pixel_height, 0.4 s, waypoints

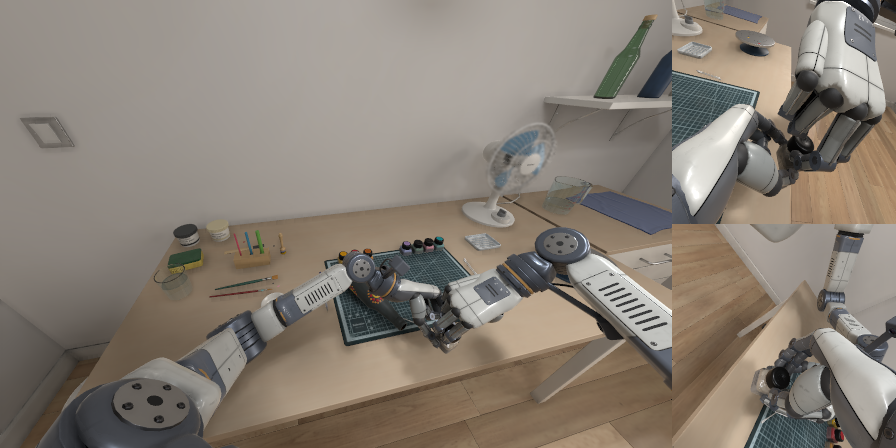R 225 410 243, -15 97 17, -93 -8 -35, 25, tips 16 27 124, 25 68 125, 6 66 126, -10 43 56, -22 42 51. L 219 441 254, 41 63 -66, -84 -1 -54, 17, tips 13 -24 124, 15 -67 126, 6 -45 63, -11 -43 55, -22 -42 50. Camera 542, 0 56 83, 100 0 0

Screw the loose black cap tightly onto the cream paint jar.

R450329130484500483485t500514497i499494499m500492497r500500500l501500500 L442333101500500500485t507457481i508543478m500500500r500500500l501501501
